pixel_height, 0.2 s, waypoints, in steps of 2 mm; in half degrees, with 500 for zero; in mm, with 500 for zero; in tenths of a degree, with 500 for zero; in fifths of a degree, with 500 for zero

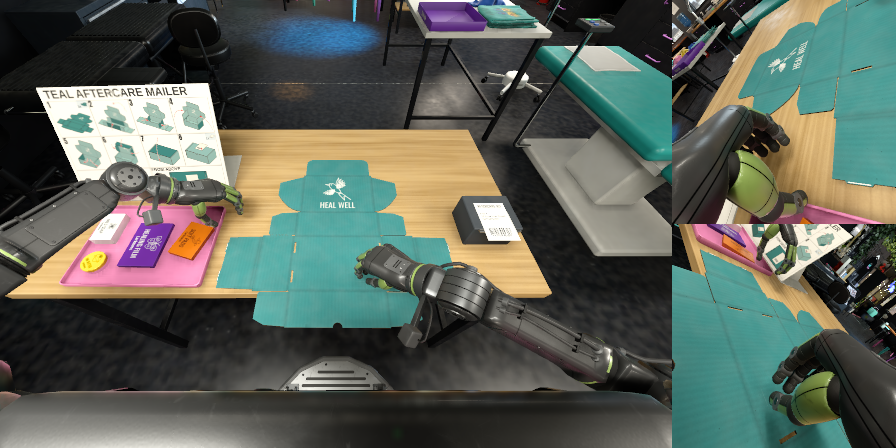R 70 534 234, -21 96 20, -71 -29 64, 6, tips 15 38 124, 21 60 126, 4 57 125, -13 57 122, -27 59 109. L -288 529 403, 14 99 4, -83 14 -54, 54, tips 15 -12 124, 21 -81 125, 4 -81 125, -13 -82 121, -27 -84 109. Base. Head 0 54. Camera 1379, 0 81 58, 100 0 0

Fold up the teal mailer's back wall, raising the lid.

R355292419506486508494t502512494i499496498m500497498r500501500l500500500 L222210425505517495500t500500500i500500500m500500501r500500500l500500500 E500500
